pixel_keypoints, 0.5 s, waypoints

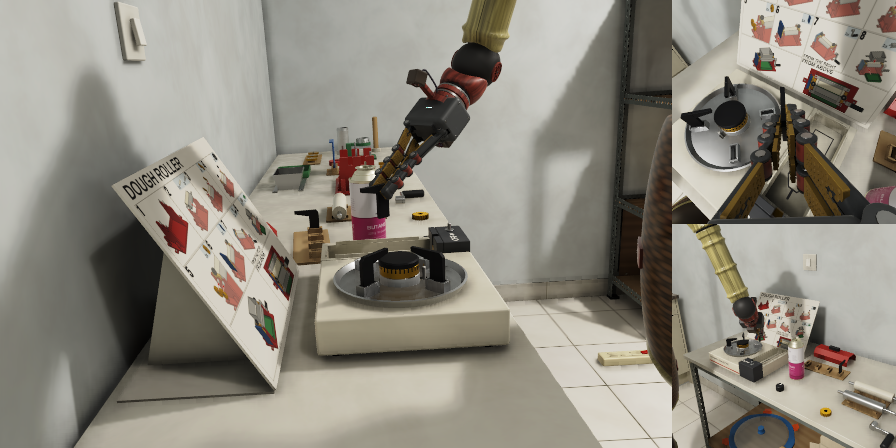R 83 -60 916, -58 78 -25, -58 -18 80, 5. Base. Camera 371, -7 -96 -27

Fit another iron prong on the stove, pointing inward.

R625393449596483438586481433 B500500500
